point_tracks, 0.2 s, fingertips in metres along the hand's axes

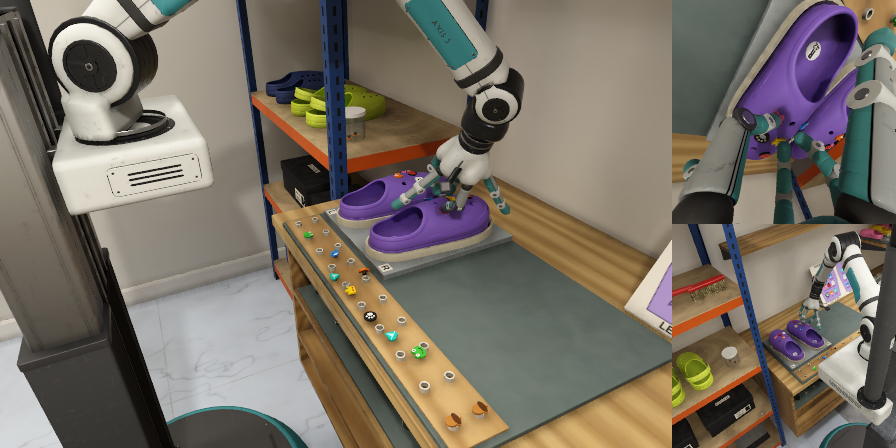R 221 -54 919, -14 58 80, -5 -81 58, 27, tips 0 -21 147, 111 -36 131, 13 18 146, -13 17 147, -112 -36 130. Base. Camera 541, -5 -87 -49
0: (466.9, 153.9, 0.823)
1: (447.2, 205.1, 0.905)
2: (442.7, 187.1, 0.932)
3 thumb: (0.000, -0.021, 0.147)
4 index: (0.111, -0.036, 0.131)
5 middle: (0.013, 0.018, 0.146)
6 ring: (-0.013, 0.017, 0.147)
7 little: (-0.112, -0.036, 0.130)
base: (0.000, 0.000, 0.000)

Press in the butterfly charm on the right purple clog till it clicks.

0: (465.5, 156.1, 0.829)
1: (446.0, 206.9, 0.912)
2: (441.6, 188.7, 0.939)
4 index: (0.113, -0.036, 0.129)
6 ring: (-0.012, 0.017, 0.147)
7 little: (-0.113, -0.037, 0.129)
